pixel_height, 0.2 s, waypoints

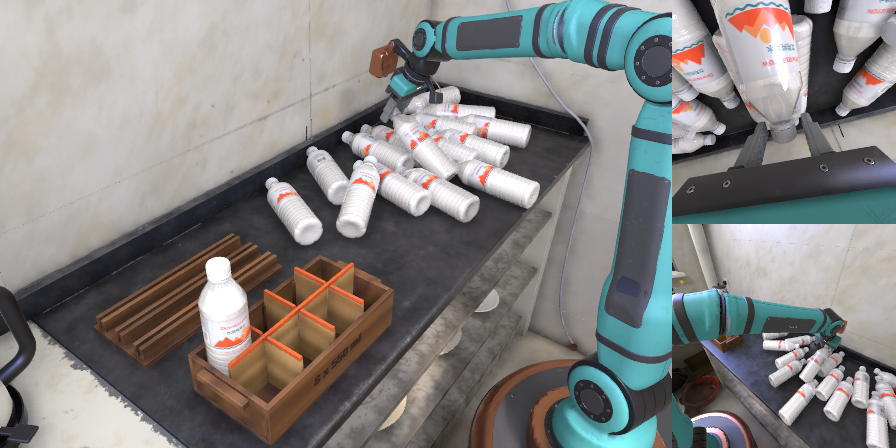R 146 540 1313, -34 89 31, -68 0 -74, 47. Camera 676, 0 55 83, 100 -1 0

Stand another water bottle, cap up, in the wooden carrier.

R391113135500500500481
